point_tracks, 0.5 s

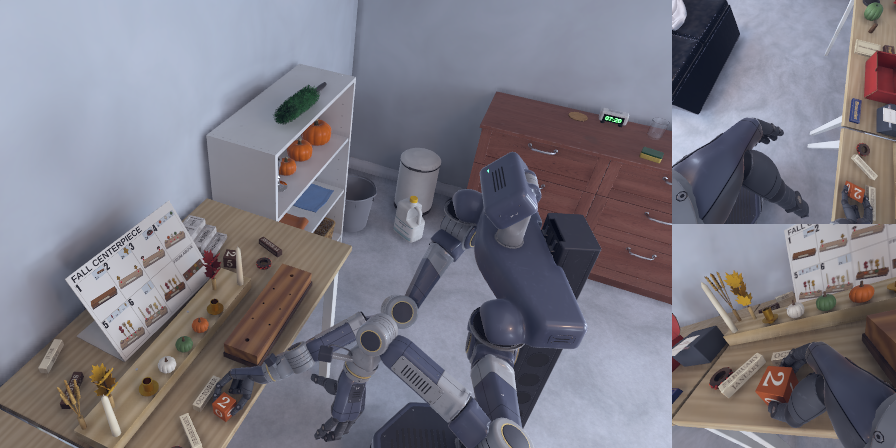R -297 488 1488, -49 85 -19, -83 -39 40, 41, tips 15 17 124, 24 74 125, 6 73 125, -10 42 56, -22 42 51. L -38 389 1176, -58 34 74, -12 -93 33, 96, tips 15 12 123, 21 -106 124, 4 -106 125, -13 -107 122, -28 -104 102. Base. Camera 1355, 6 -78 -63
0: (248.0, 363.8, 1.511)
1: (233.4, 409.7, 1.476)
2: (216.5, 397.9, 1.500)
3: (0.015, 0.017, 0.124)
4: (0.024, 0.074, 0.125)
5: (0.006, 0.073, 0.125)
6: (-0.010, 0.042, 0.056)
7: (-0.022, 0.042, 0.051)
10: (350.9, 399.5, 1.087)
11: (314.4, 377.3, 1.196)
12: (320.3, 434.1, 1.157)
13: (0.015, 0.012, 0.123)
14: (0.021, -0.106, 0.124)
15: (0.004, -0.106, 0.125)
16: (-0.013, -0.107, 0.122)
17: (-0.028, -0.104, 0.102)
base: (0.000, 0.000, 0.000)

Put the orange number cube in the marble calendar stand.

0: (247.2, 353.4, 1.489)
1: (231.1, 398.4, 1.461)
2: (217.7, 389.6, 1.477)
3: (0.017, 0.035, 0.121)
4: (0.022, 0.065, 0.123)
5: (0.006, 0.064, 0.122)
10: (351.0, 399.5, 1.087)
11: (314.4, 377.2, 1.196)
12: (320.3, 434.1, 1.157)
